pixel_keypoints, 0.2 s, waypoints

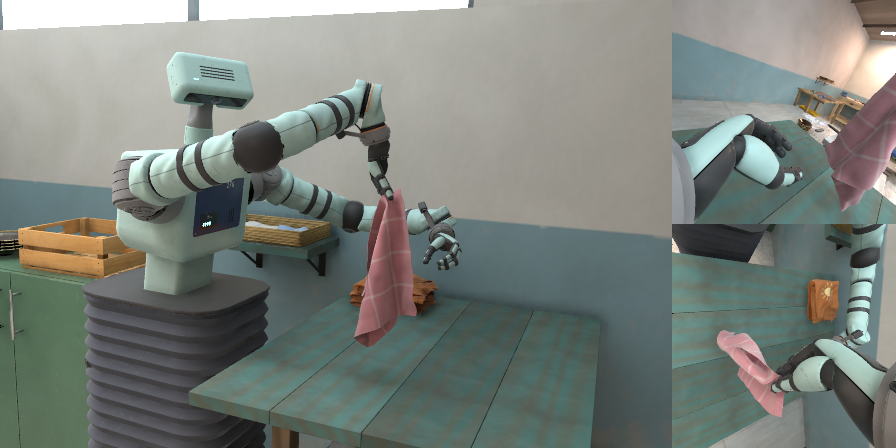R 109 -57 1288, 32 84 -43, 5 44 90, 0, tips 11 36 105, 18 45 106, 3 42 107. L 228 88 1452, -62 51 -59, -74 -13 66, 25, tips 13 -21 105, 18 -58 105, 3 -58 105. Base. Camera 1324, 3 -99 -16

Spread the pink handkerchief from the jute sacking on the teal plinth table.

R537398515552451498551464500t502514496i499493498m501495497 L622514500587551502605557499t500501500i500500500m500500500 B500501500
